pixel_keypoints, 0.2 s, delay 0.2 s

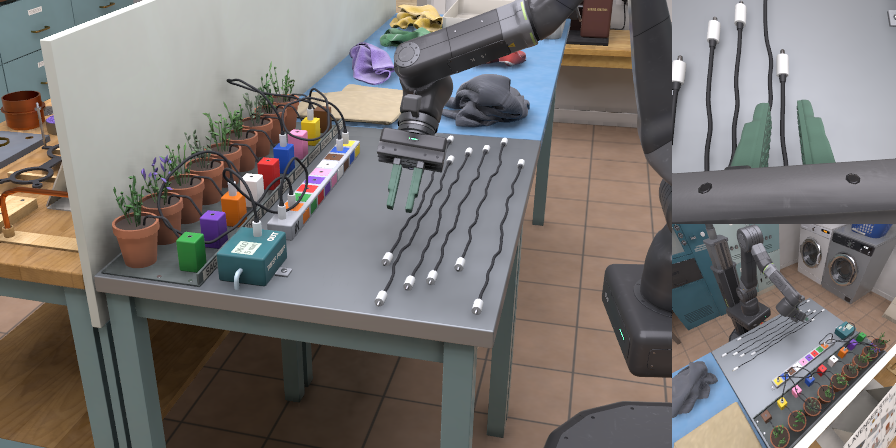R 107 -35 1376, -23 94 -26, -97 -19 18, 20. Base. Camera 640, -3 -90 -43

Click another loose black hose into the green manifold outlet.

R574403498569500486546496491
